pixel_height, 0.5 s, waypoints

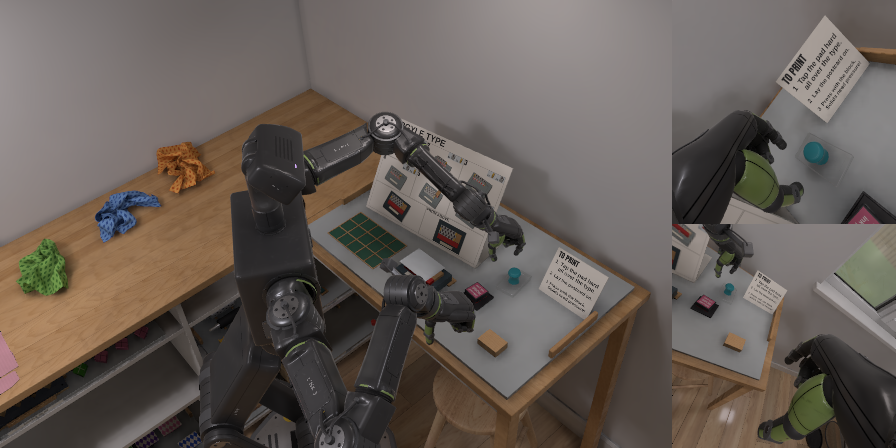R 115 1145 897, 1 100 1, 89 -2 45, 56, tips 15 -2 124, 15 95 126, 7 43 74, -10 40 66, -22 39 60. L 309 1329 1276, -2 100 0, -96 -2 -27, 30, tips 15 -16 124, 15 -78 125, 6 -43 74, -10 -40 66, -21 -39 60. Base. Camera 1438, -7 67 73, 99 11 0

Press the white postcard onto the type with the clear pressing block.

R460370320499507502499t500500500m500500500l501499500 L514266077500495499501t500500500i500500500m500500500r500500500l500500500 B500500500
